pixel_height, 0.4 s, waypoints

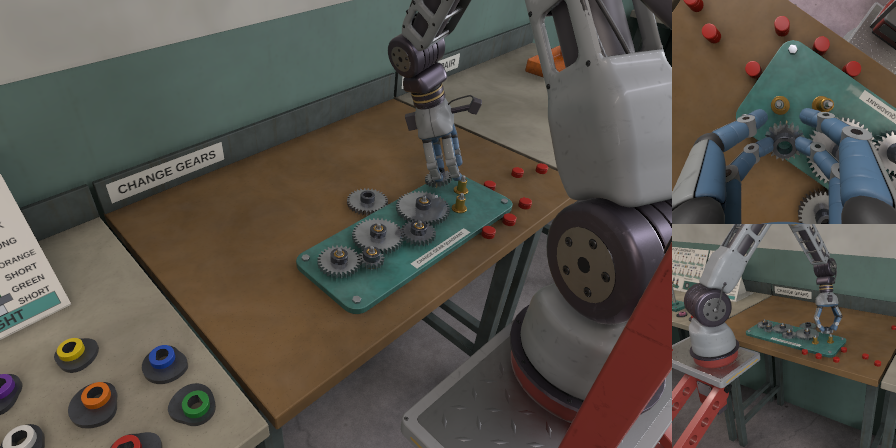R 227 540 860, 34 94 -7, -22 0 -98, 35, tips 19 -26 146, 18 26 147, -18 20 146, -18 -19 146. Base. Camera 608, 0 62 78, 100 0 0

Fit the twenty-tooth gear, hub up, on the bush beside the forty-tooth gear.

R447171062506511520499t500500500i500500500m500476490r500525490 B500500500
